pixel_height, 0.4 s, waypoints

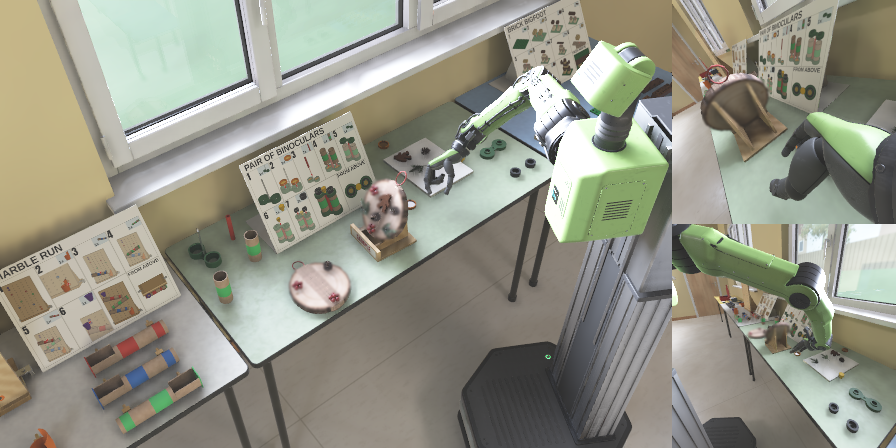R 245 1392 1547, -11 63 -77, -95 16 26, 23, tips 15 20 124, 15 73 126, 6 43 74, -10 40 66. Base. Camera 1480, -4 70 71, 100 6 0

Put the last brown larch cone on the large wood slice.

R425165091512546481501t500500500i500500500m500500500r500500500 B500500500
